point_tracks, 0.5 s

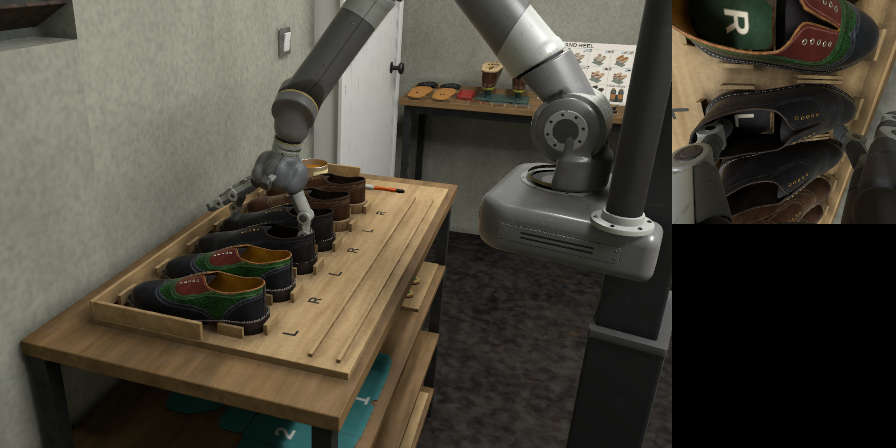R -145 5 1382, -25 86 45, -91 -36 19, 140, tips 0 -83 176, 30 123 158, 0 80 178, -30 125 157. Base. Camera 641, 2 -92 -39
0: (279.3, 175.2, 1.329)
1: (301.2, 238.7, 1.367)
2: (234.8, 211.8, 1.397)
3: (0.000, -0.083, 0.176)
4: (0.030, 0.123, 0.158)
5: (0.000, 0.080, 0.178)
6: (-0.030, 0.125, 0.157)
base: (0.000, 0.000, 0.000)

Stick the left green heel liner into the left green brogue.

0: (279.5, 174.9, 1.330)
1: (301.4, 238.3, 1.368)
2: (234.8, 211.4, 1.398)
4: (0.030, 0.124, 0.157)
5: (0.000, 0.081, 0.178)
6: (-0.030, 0.124, 0.157)
